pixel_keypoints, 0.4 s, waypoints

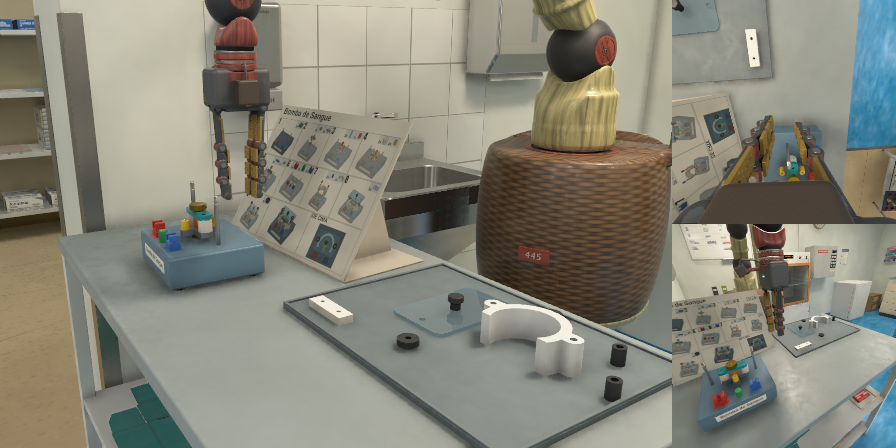R -152 -62 994, -1 96 28, -86 14 -50, 33. Camera 401, 0 -96 -28

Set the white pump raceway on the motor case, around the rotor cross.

R489358443504474447474481445
